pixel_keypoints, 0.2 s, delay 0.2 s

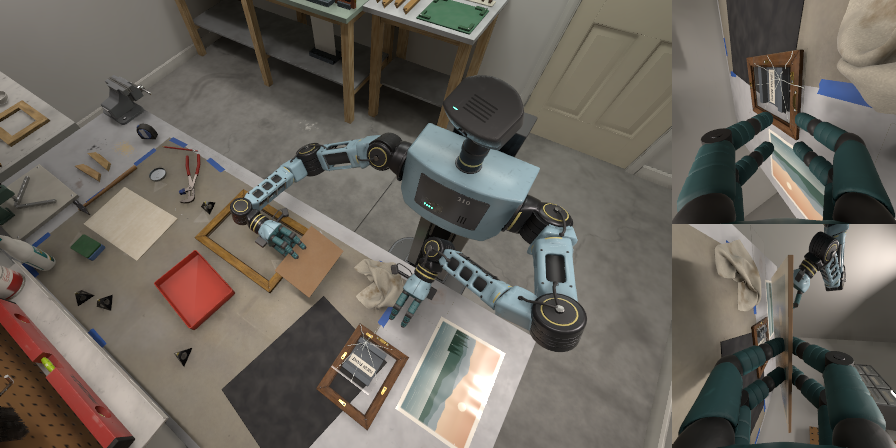R -113 83 985, 82 55 -18, 8 -42 -90, 0, tips 19 -5 128, 19 8 130, -19 8 130, -19 -4 128. L 184 265 939, -43 88 23, 40 -4 92, 22, tips 19 19 131, 19 -19 131, -19 -19 131, -19 19 131. Base. Camera 1047, -6 -50 -86

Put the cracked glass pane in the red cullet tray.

R431507500t500517491i500460465m500460465r500530479 L575606543558651545554660539t500500499i500500500m500501500r500500500 B500500500
